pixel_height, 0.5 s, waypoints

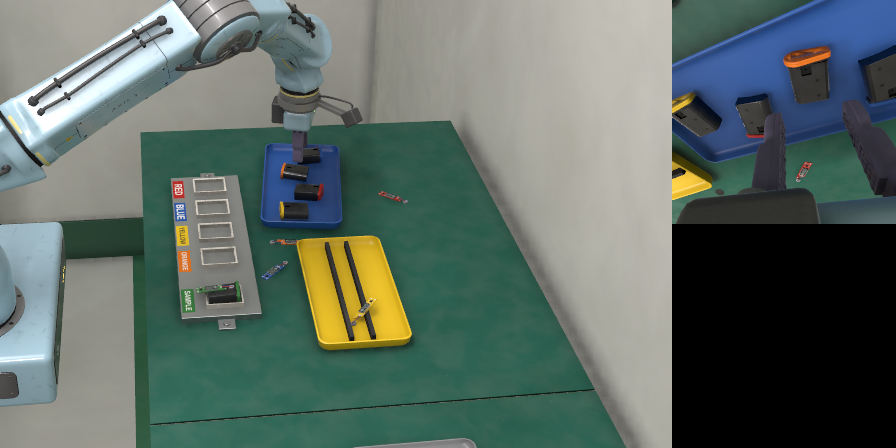R -26 894 1630, 1 100 0, 13 0 99, 41. Camera 960, 2 53 84, 100 -4 0

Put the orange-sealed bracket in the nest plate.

R294172024500499500500
